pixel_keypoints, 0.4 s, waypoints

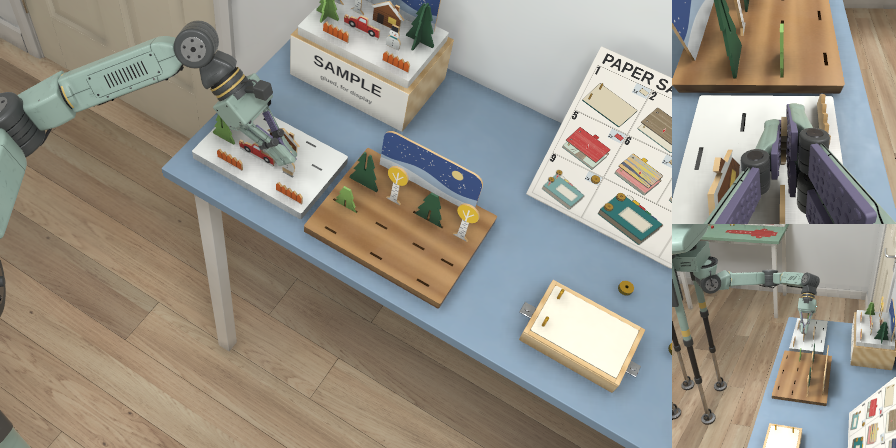R -91 -127 1451, 59 72 36, -54 68 -49, 3. Base. Camera 1201, 5 -55 -83

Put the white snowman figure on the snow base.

R408319504453391503446400504 B500500500
